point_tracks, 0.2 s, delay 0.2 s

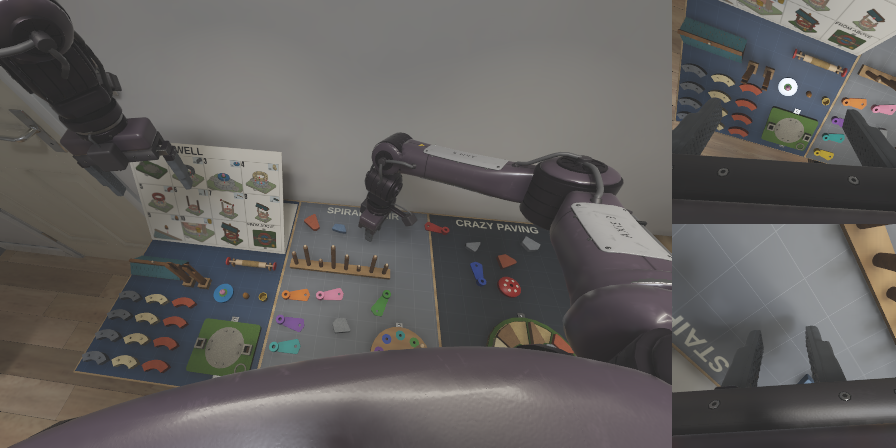R 110 23 764, 0 56 83, -59 67 -45, 38. L -337 -72 479, 0 56 83, 99 -11 8, 110. Base. Head -8 56. Camera 704, 0 -56 -83
0: (377.9, 205.7, 0.665)
1: (377.5, 224.1, 0.777)
2: (367.0, 237.6, 0.751)
10: (103.7, 127.5, 0.380)
11: (188.2, 180.2, 0.484)
12: (114.3, 187.3, 0.474)
base: (0.000, 0.000, 0.000)
head: (-0.139, 0.977)

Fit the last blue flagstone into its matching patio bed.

0: (346.3, 195.3, 0.684)
1: (348.1, 213.7, 0.799)
2: (341.8, 228.7, 0.768)
10: (103.1, 127.7, 0.380)
11: (187.7, 180.3, 0.484)
12: (113.9, 187.5, 0.474)
head: (-0.140, 0.977)
